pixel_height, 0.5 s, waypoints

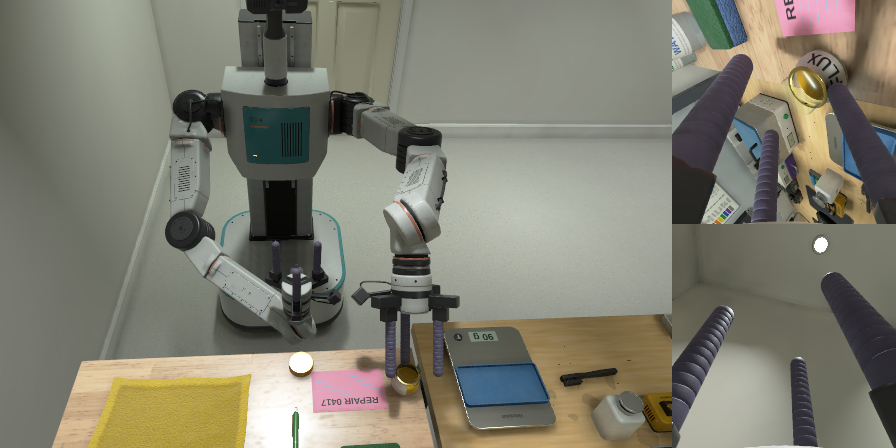R -43 728 699, 0 -100 0, 84 0 54, 86. L 165 715 436, 4 74 -68, -4 68 74, 75. Camera 777, 4 67 74, 100 -5 0

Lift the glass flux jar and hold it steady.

R296254049 L410372053500500500460
